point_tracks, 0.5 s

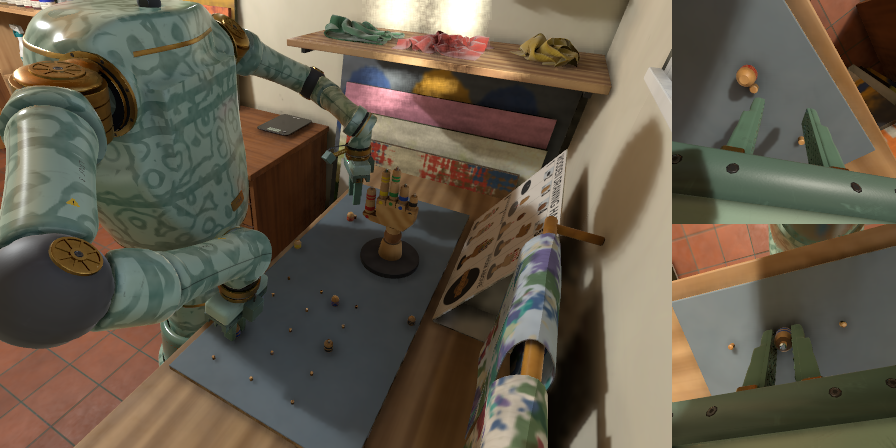R -191 198 722, -22 74 64, 47 -49 73, 17. L 52 -80 1077, -4 81 58, -20 -58 79, 41. Base. Camera 617, 4 -82 -58
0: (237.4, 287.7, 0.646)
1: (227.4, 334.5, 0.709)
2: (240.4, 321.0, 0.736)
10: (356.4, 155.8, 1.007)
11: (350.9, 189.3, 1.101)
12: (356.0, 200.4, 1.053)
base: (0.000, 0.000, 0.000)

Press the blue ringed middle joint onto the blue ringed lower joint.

0: (242.2, 264.0, 0.621)
1: (234.5, 311.8, 0.690)
2: (242.1, 304.3, 0.705)
10: (356.4, 155.8, 1.007)
11: (350.9, 189.2, 1.101)
12: (356.0, 200.4, 1.053)
